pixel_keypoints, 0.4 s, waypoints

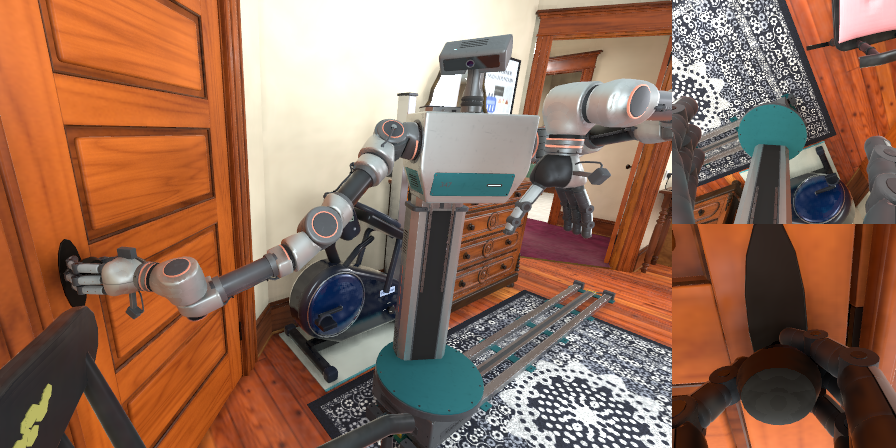R -534 94 663, -99 -7 15, -17 28 -95, 30, tips 0 -32 144, 23 6 146, 0 16 147, -23 6 146. L 426 7 644, -3 96 28, -99 0 -11, 126, tips 0 76 145, 23 -74 147, 0 -74 147, -23 -74 147. Base. Camera 1206, 3 -96 -29

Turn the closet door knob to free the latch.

R297574500252561483241569518t500534488i500482491m500479491r500485492 B500500500
